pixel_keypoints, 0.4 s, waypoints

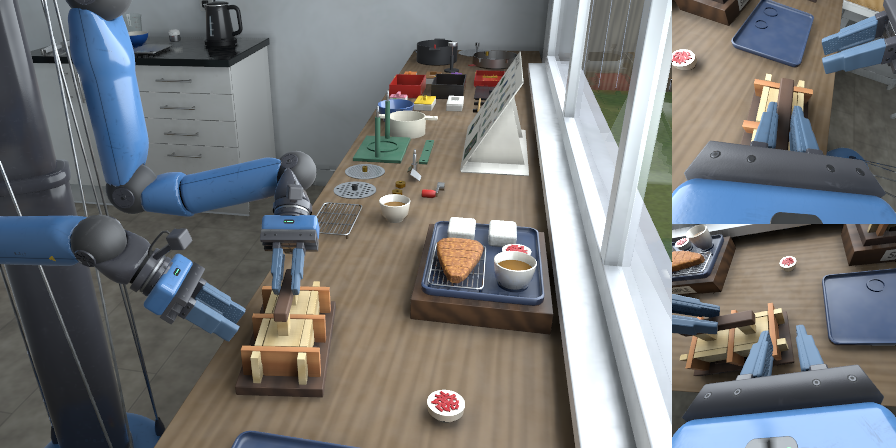R -158 146 945, 81 55 19, -8 44 -89, 35. L -83 103 1052, -4 89 -45, -100 -1 8, 21. Base. Camera 682, -3 -90 -44

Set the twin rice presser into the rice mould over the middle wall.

R326581500 L455502503440597503460598504 B500500500
